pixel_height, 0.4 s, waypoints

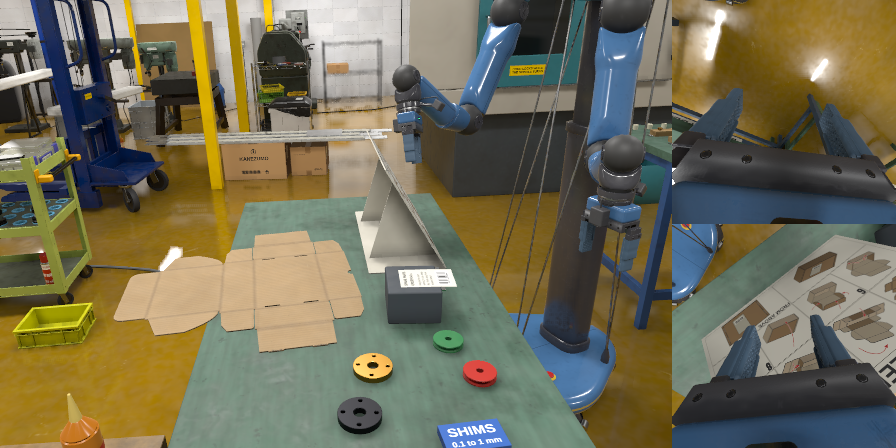R 201 404 1429, 6 93 -37, -35 -33 -88, 61. L 556 517 1018, 0 100 0, 37 0 -93, 94. Base. Camera 616, -1 38 92, 100 4 0

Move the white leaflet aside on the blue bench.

R396127301479566447479 L604255098
